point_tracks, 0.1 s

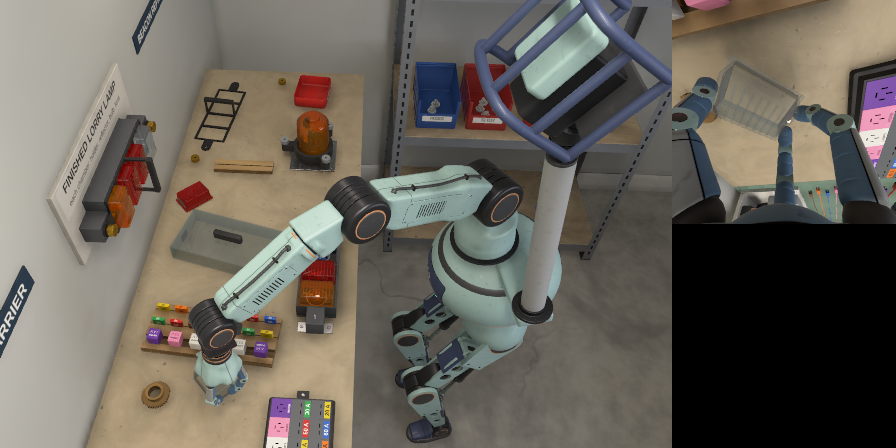R -249 362 1341, -7 69 72, 67 57 -48, 66, tips 0 -84 144, 16 11 147, -15 11 147. Base. Camera 1323, 0 -65 -76
0: (217.1, 359.8, 1.254)
1: (209.8, 375.3, 1.361)
2: (232.4, 402.8, 1.320)
3: (0.000, -0.084, 0.144)
4: (0.016, 0.011, 0.147)
5: (-0.015, 0.011, 0.147)
base: (0.000, 0.000, 0.000)

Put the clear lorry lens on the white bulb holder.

0: (226.1, 339.4, 1.267)
1: (223.8, 355.7, 1.375)
2: (235.1, 381.9, 1.334)
3: (0.000, -0.069, 0.148)
4: (0.011, 0.002, 0.143)
5: (-0.010, 0.001, 0.143)
